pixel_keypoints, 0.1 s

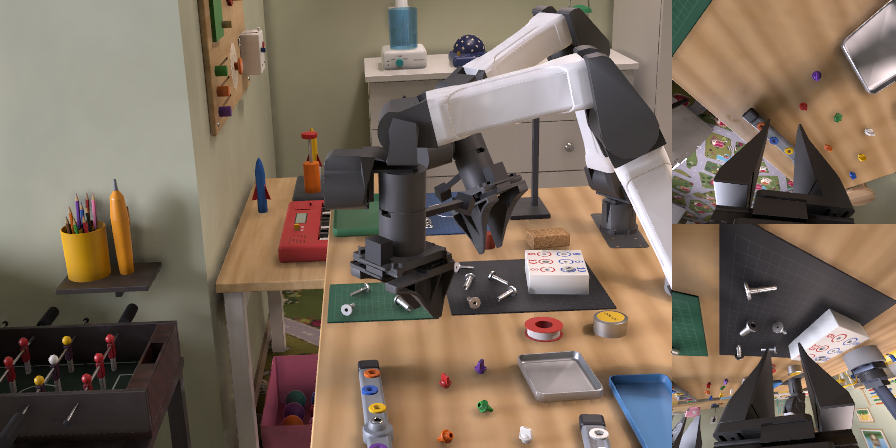R 250 33 1488, 36 93 -9, 82 -27 50, 36. L 118 105 1172, 2 94 34, 64 25 -73, 36. Camera 580, -5 -95 -32

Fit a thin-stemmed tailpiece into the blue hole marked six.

R622435498639541497661527501 L590489500604628501575610499
